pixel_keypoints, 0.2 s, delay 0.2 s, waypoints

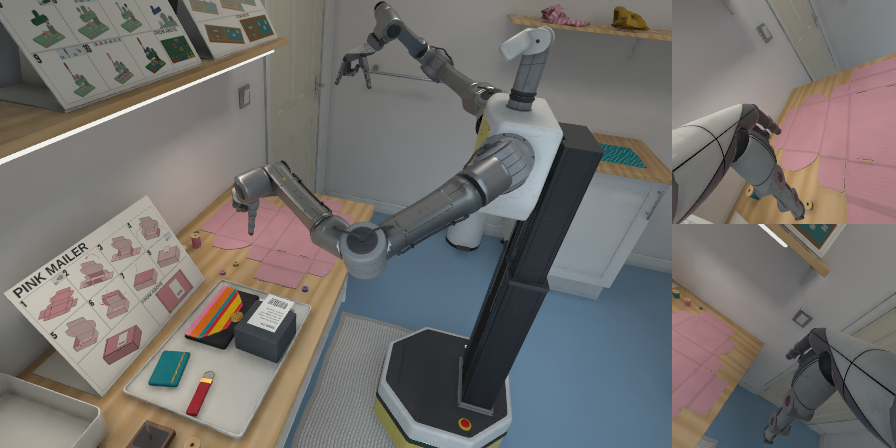R 61 -515 1483, -7 83 55, -96 -21 20, 73, tips 9 -10 133, 17 111 135, 7 47 81, -11 44 72. L -268 -20 1238, -14 74 66, 39 65 -65, 74, tips 9 10 133, 16 -112 134, 7 -47 81, -11 -44 71. Base. Camera 851, 7 -83 -55

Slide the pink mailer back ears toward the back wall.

R519237500529292499501287500t500500500i500502500m500500500r500500500 L414446512417506511413480509t500500500i500500501m500500501 B500500500
